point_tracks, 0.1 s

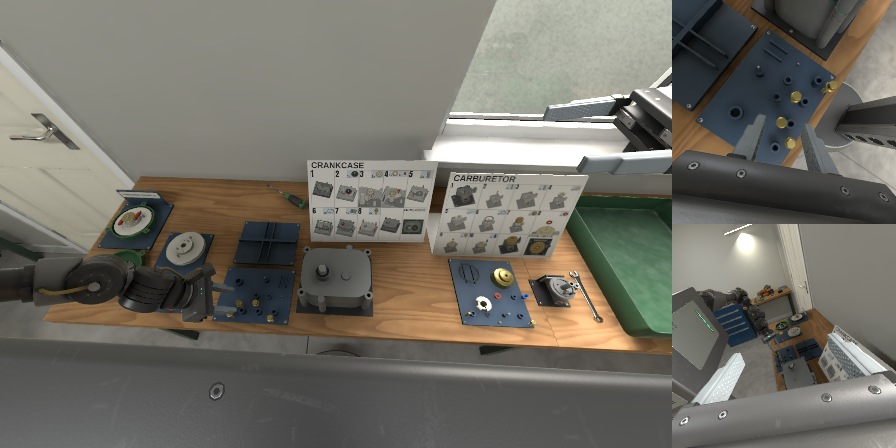R 309 -116 320, -96 1 28, 18 -77 61, 110. L -290 207 669, 45 36 82, 33 78 -53, 48. Base. Head 3 56. Camera 750, 0 -56 -83
0: (698.1, 123.4, 0.286)
1: (595.2, 165.6, 0.280)
2: (553.1, 110.3, 0.360)
10: (187.3, 293.6, 0.571)
11: (230.0, 311.2, 0.651)
12: (227.5, 287.7, 0.687)
base: (0.000, 0.000, 0.000)
head: (0.051, 0.979)

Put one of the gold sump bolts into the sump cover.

0: (697.5, 123.3, 0.287)
1: (595.0, 165.4, 0.281)
2: (553.0, 110.3, 0.361)
10: (189.1, 294.2, 0.576)
11: (231.3, 311.5, 0.656)
12: (228.6, 288.2, 0.692)
head: (0.050, 0.978)
